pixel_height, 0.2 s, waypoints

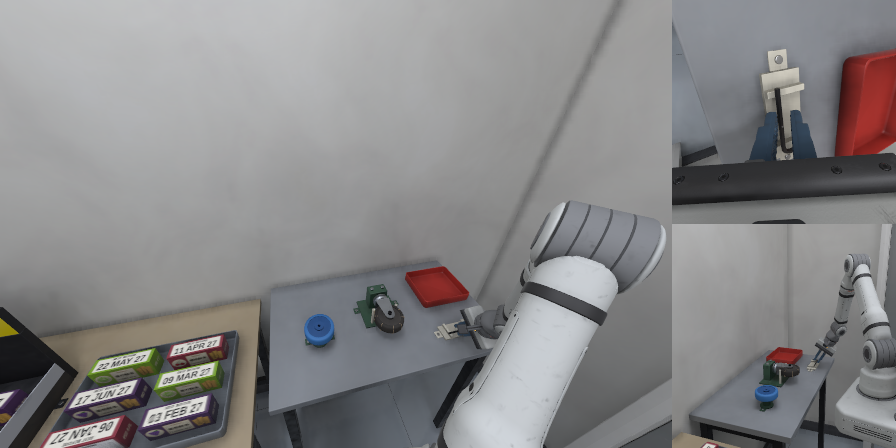R 419 695 463, -10 86 49, -21 -50 84, 13. Camera 744, 0 52 86, 100 0 0

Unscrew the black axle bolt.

R463320098499497498500
